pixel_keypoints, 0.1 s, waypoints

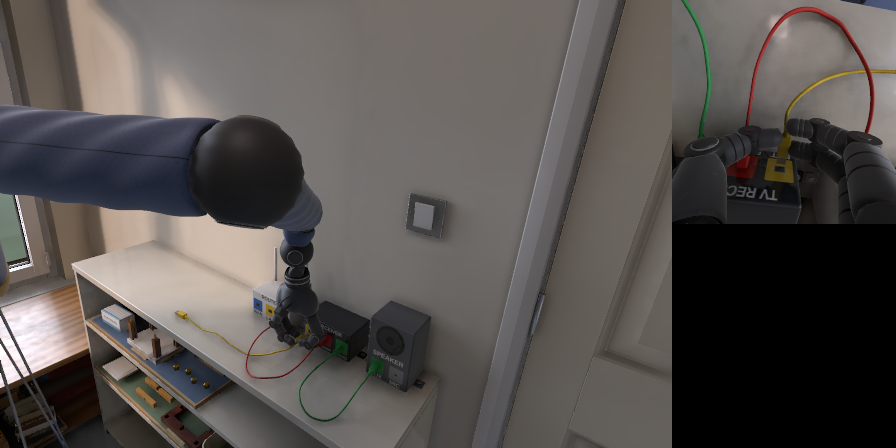R -96 302 976, -3 92 39, -86 -22 47, 4, tips 0 -14 159, 15 11 159, -15 15 161. Camera 652, 6 -94 -34

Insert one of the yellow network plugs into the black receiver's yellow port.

R463614507466675508461671504t500518488i500487493m500482490
